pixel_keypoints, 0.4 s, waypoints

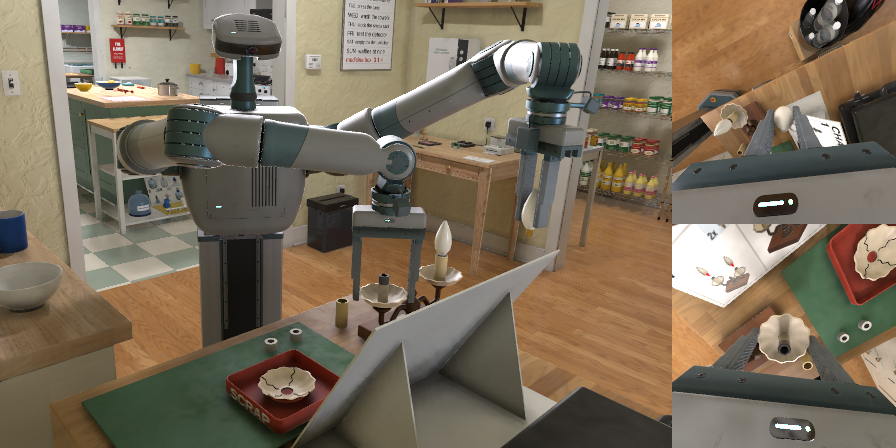R 89 131 1083, -4 95 31, -100 -4 0, 91. L 344 -12 1015, -4 95 31, 43 29 -85, 34. Base. Camera 1473, 4 -95 -31

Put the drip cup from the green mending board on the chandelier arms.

R550518503573609502518605502 L703388501703494502683482498 B500500500
